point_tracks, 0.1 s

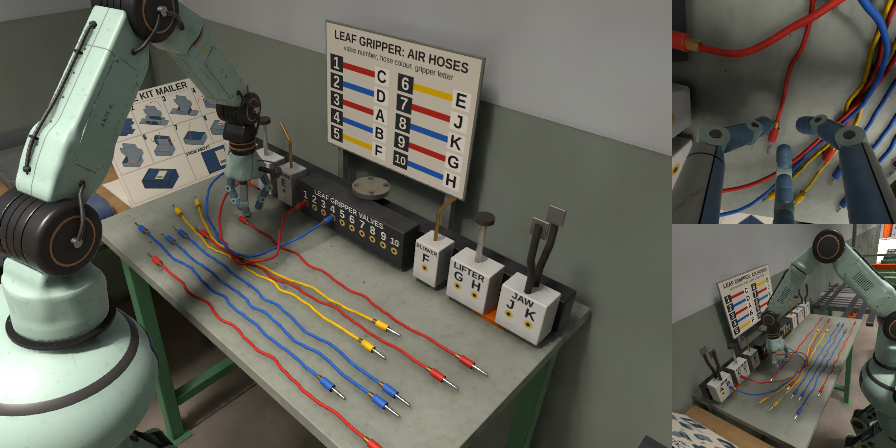R -209 -41 1325, 0 84 54, -87 27 -42, 30, tips 0 -23 146, 20 12 147, -20 12 147. Base. Camera 752, 0 -84 -54
0: (243.4, 161.0, 1.260)
1: (257.7, 203.3, 1.335)
2: (238.3, 208.7, 1.314)
3: (0.000, -0.023, 0.146)
4: (0.020, 0.012, 0.147)
5: (-0.020, 0.012, 0.147)
base: (0.000, 0.000, 0.000)

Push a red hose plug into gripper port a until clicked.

0: (244.4, 164.4, 1.274)
1: (257.1, 205.1, 1.354)
2: (240.7, 212.6, 1.325)
4: (0.020, 0.012, 0.146)
